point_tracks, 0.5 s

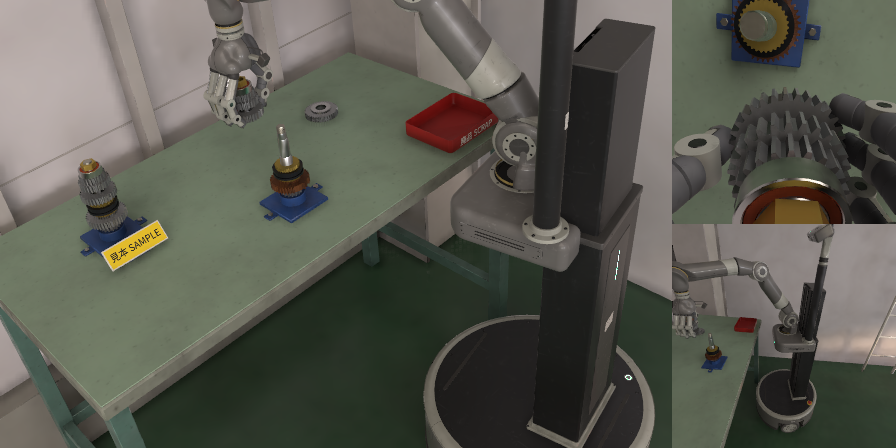R -205 -264 1756, 10 79 60, -68 50 -53, 73, tips 0 -47 175, 30 40 178, 0 50 178, -30 38 178. Base. Camera 1094, -11 -78 -61
0: (234.8, 57.4, 1.683)
1: (259.5, 97.8, 1.781)
2: (228.8, 115.0, 1.731)
3: (0.000, -0.047, 0.175)
4: (0.030, 0.040, 0.178)
5: (0.000, 0.050, 0.178)
6: (-0.030, 0.038, 0.178)
base: (0.000, 0.000, 0.000)

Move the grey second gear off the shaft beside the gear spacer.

0: (214.9, 87.7, 1.761)
1: (238.0, 126.6, 1.852)
2: (210.9, 140.0, 1.815)
3: (0.000, -0.011, 0.165)
4: (0.030, 0.021, 0.174)
5: (0.000, 0.028, 0.175)
6: (-0.030, 0.021, 0.174)
